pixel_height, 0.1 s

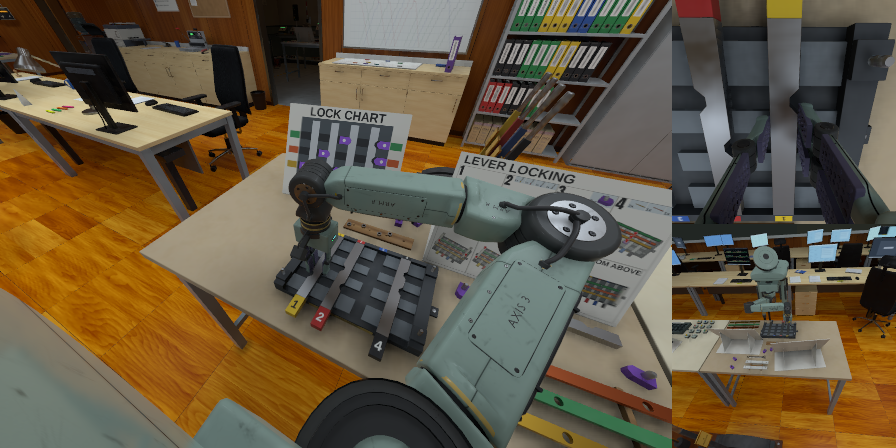R -43 470 347, 0 100 0, -90 0 44, 26. Base. Camera 513, 0 68 73, 100 0 0

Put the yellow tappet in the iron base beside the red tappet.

R318264043500500500509 B500500500
